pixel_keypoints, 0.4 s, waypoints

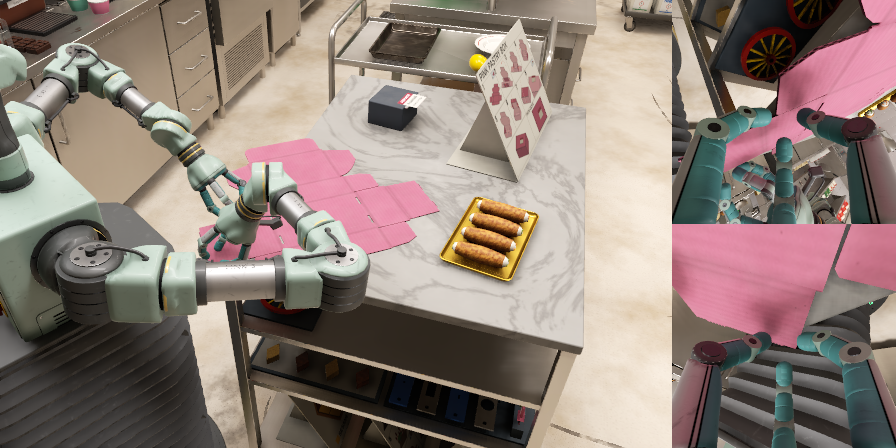R -255 64 1273, -53 60 60, -6 68 -73, 30, tips 0 -23 147, 20 12 146, -19 12 146. L -232 -31 1395, 61 78 18, 62 -60 51, 30, tips 0 23 147, 20 -11 147, -20 -11 146. Base. Camera 867, 0 -78 -62

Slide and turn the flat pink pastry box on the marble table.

R395486513372523511367548512t500500499i500499500m500500500 L367414511405465509392480512t500499500i499500500m500500500 B500500500
